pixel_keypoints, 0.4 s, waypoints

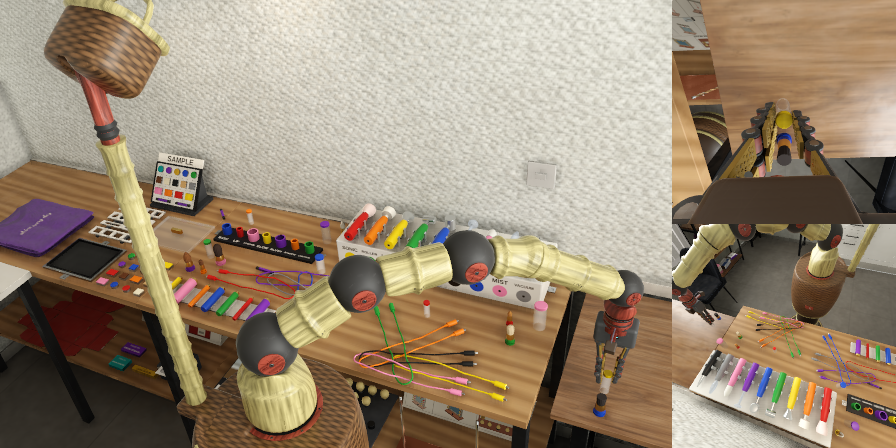R 673 370 1631, 11 82 57, 89 18 -42, 21. Base. Camera 1319, -11 -82 -57

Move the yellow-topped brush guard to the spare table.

R774669500761718499776724501 B500500500
